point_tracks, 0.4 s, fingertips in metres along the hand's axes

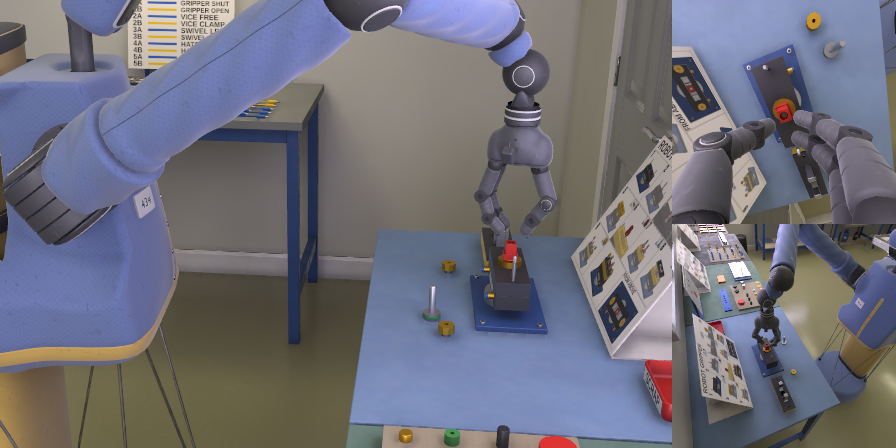R 311 -2 1547, -1 94 35, -87 -18 46, 22, tips 0 -23 177, 15 22 178, -15 21 178. Base. Camera 680, 1 -94 -34
0: (518.3, 155.7, 1.506)
1: (524.5, 224.0, 1.538)
2: (501.6, 219.8, 1.557)
3 thumb: (0.000, -0.023, 0.177)
4 index: (0.015, 0.022, 0.178)
5 middle: (-0.015, 0.021, 0.178)
base: (0.000, 0.000, 0.000)

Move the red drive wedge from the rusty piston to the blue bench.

0: (517.4, 170.9, 1.515)
1: (523.5, 238.5, 1.547)
2: (500.8, 234.1, 1.566)
4 index: (0.015, 0.022, 0.179)
5 middle: (-0.015, 0.021, 0.179)
